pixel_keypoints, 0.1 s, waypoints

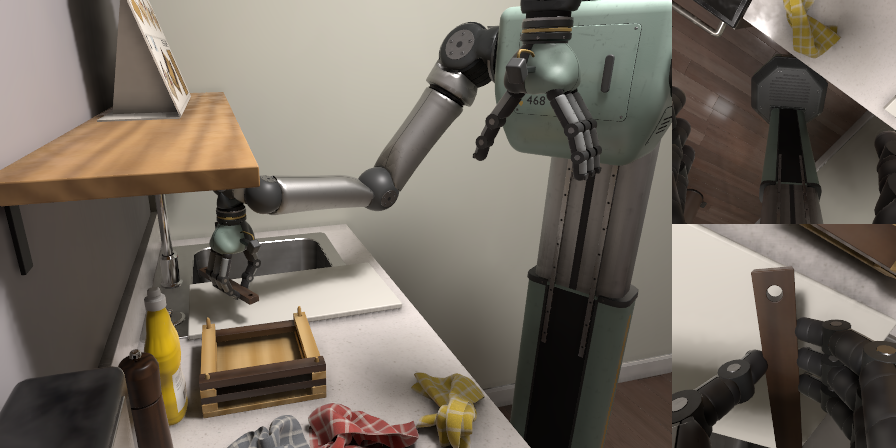R -212 132 1035, 0 95 33, -72 23 -66, 18, tips 0 -20 145, 23 16 146, 0 15 147, -23 15 147. L 267 -92 664, 1 94 33, -70 -23 67, 126, tips 0 76 145, 23 -74 147, 0 -74 147, -23 -74 147. Base. Camera 1465, -1 -94 -33

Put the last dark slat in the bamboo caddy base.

R406505489412582486405588491t500528487i500486494m500484493r500484493 L705261499645389499749410499 B500500500
